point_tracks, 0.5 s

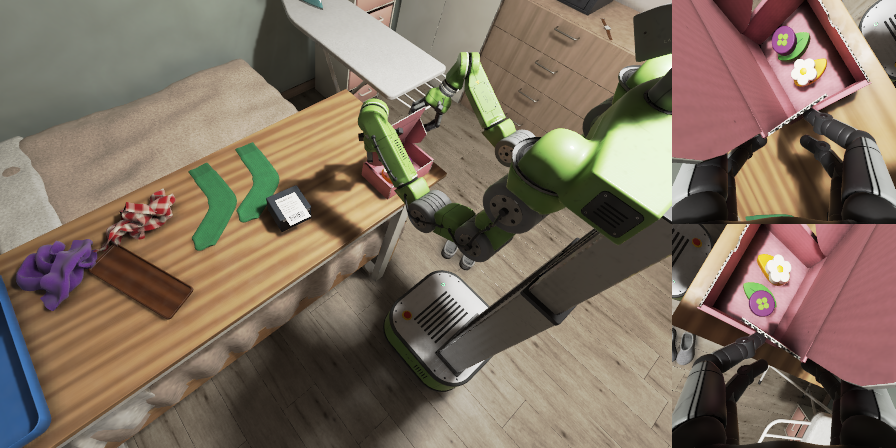R 304 -372 1299, -46 54 71, -86 -47 -20, 40, tips 19 -27 146, 18 29 146, -18 28 147, -18 -28 146. L 134 -261 1219, 12 15 98, 7 98 -16, 41, tips 18 28 147, 18 -29 147, -18 -28 147, -18 28 147. Base. Camera 1057, 5 -53 -85
0: (438.6, 97.4, 1.214)
1: (423.5, 127.2, 1.305)
2: (410.3, 118.7, 1.293)
3: (0.019, -0.027, 0.146)
4: (0.018, 0.029, 0.146)
5: (-0.018, 0.028, 0.147)
6: (-0.018, -0.028, 0.146)
10: (373.0, 134.6, 1.102)
11: (374.3, 156.6, 1.215)
12: (372.8, 140.0, 1.224)
13: (0.018, 0.028, 0.147)
14: (0.018, -0.029, 0.147)
15: (-0.018, -0.028, 0.147)
16: (-0.018, 0.028, 0.147)
base: (0.000, 0.000, 0.000)

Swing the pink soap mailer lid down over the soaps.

0: (440.2, 110.0, 1.236)
1: (423.9, 137.4, 1.329)
2: (411.7, 129.0, 1.315)
3: (0.019, -0.027, 0.147)
4: (0.018, 0.028, 0.146)
10: (376.5, 147.4, 1.124)
11: (376.3, 166.8, 1.239)
12: (375.1, 150.6, 1.247)
13: (0.019, 0.028, 0.147)
14: (0.018, -0.028, 0.147)
15: (-0.018, -0.028, 0.146)
